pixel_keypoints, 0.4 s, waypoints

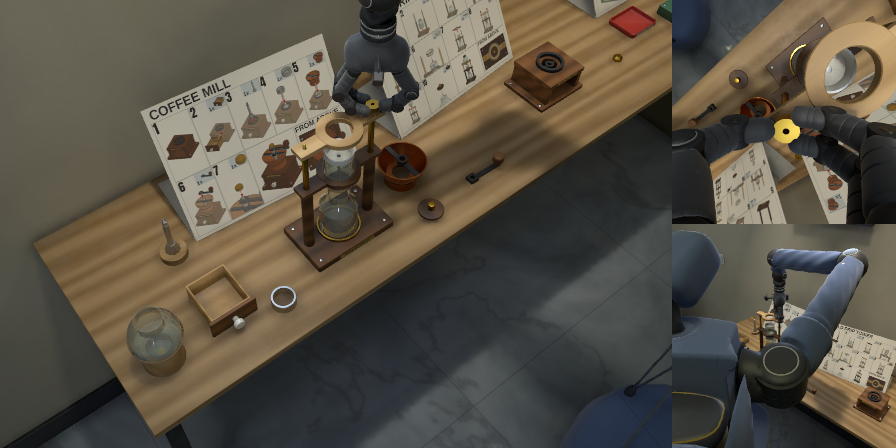R 69 -213 1354, 0 59 81, -100 -6 4, 12, tips 0 -20 158, 15 16 159, -15 15 160. Base. Camera 2059, 0 -59 -81

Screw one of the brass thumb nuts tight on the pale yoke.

R539254500541331498532326501t500506497i500495498m500495497 B500500500
